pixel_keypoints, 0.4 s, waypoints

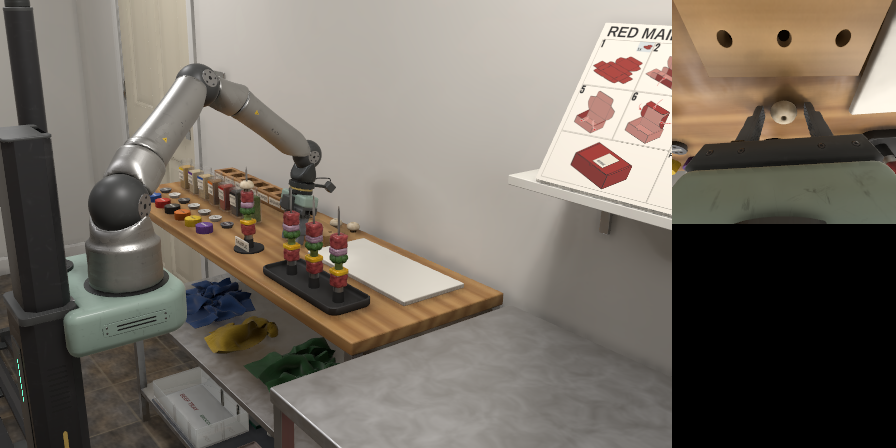R -115 35 1925, -18 97 19, 58 26 -77, 56. Base. Camera 1532, 0 -95 -31

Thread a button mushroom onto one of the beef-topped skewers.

R463453500451514495461522505 B500500500
